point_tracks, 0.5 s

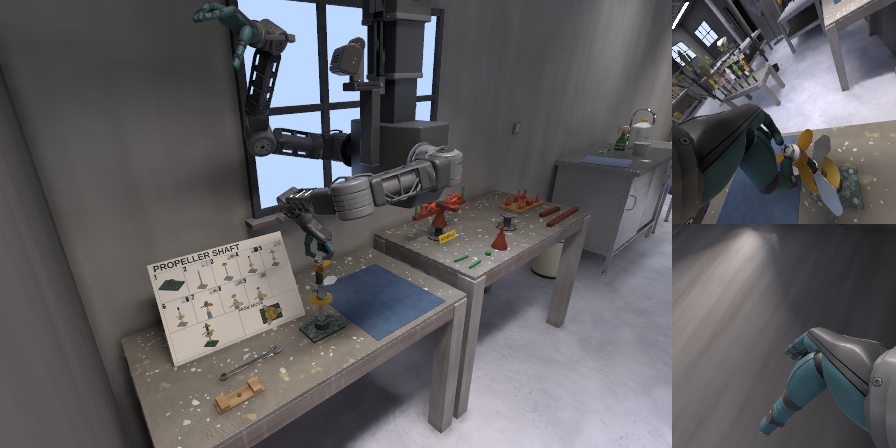R -261 -417 829, -29 82 -48, -36 -56 -74, 96, tips 15 -12 123, 21 106 124, 4 106 125, -13 107 122. L -56 120 1235, 3 93 38, -92 -12 36, 14, tips 18 -27 107, 18 -67 108, 6 -44 66, -10 -42 59. Base. Camera 851, -3 -93 -37
0: (242.6, 12.2, 0.887)
1: (235.1, 63.3, 0.872)
2: (205.0, 15.6, 0.786)
3: (0.015, -0.012, 0.123)
4: (0.021, 0.106, 0.124)
5: (0.004, 0.106, 0.125)
6: (-0.013, 0.107, 0.122)
10: (317.1, 225.6, 1.190)
11: (314.2, 257.4, 1.241)
12: (323.2, 258.9, 1.229)
13: (0.018, -0.027, 0.107)
14: (0.018, -0.067, 0.108)
15: (0.006, -0.044, 0.066)
16: (-0.010, -0.042, 0.059)
base: (0.000, 0.000, 0.000)

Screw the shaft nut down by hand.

0: (242.7, 12.2, 0.887)
1: (235.1, 63.3, 0.872)
2: (205.0, 15.6, 0.786)
10: (316.5, 225.7, 1.190)
11: (314.1, 259.7, 1.226)
12: (322.0, 256.7, 1.245)
13: (0.018, -0.027, 0.106)
15: (0.006, -0.043, 0.074)
16: (-0.010, -0.040, 0.066)
